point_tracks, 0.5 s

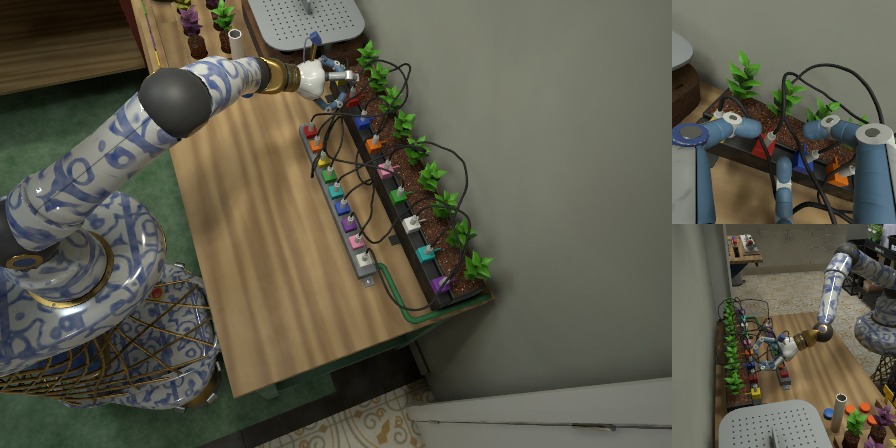R 31 -340 1025, 83 -11 55, 33 89 -32, 47, tips 0 -35 133, 26 15 133, -26 15 133. Base. Camera 929, 9 -41 -90
0: (304.8, 78.7, 0.960)
1: (343.1, 71.8, 1.036)
2: (352.6, 93.6, 1.015)
3: (0.000, -0.035, 0.133)
4: (0.026, 0.015, 0.133)
5: (-0.026, 0.015, 0.133)
base: (0.000, 0.000, 0.000)

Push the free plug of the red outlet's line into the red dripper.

0: (272.8, 54.5, 0.866)
1: (314.2, 55.7, 0.955)
2: (323.1, 78.1, 0.934)
3: (0.000, -0.031, 0.133)
5: (-0.027, 0.015, 0.133)
